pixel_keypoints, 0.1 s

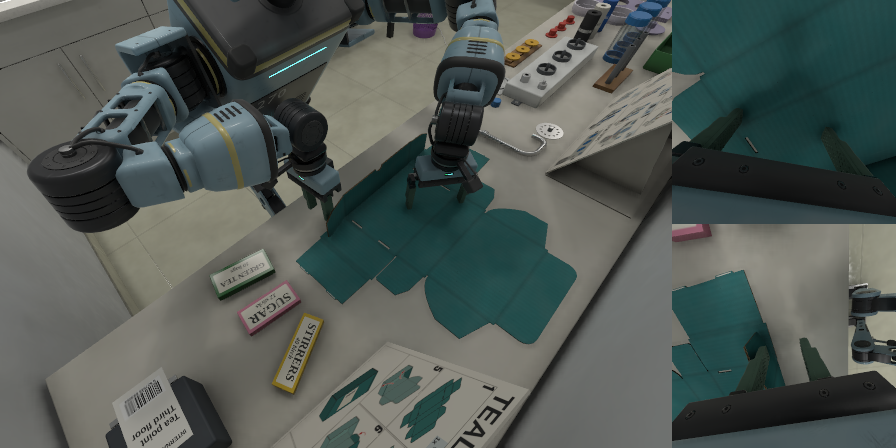R -35 -33 699, 12 64 76, -69 -50 52, 44. L 227 -55 742, 5 59 81, -99 12 -3, 110. Base. Camera 595, -5 -58 -81

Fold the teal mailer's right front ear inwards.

R485411490507489482484466493 L607414523567474522624465520 B500500500
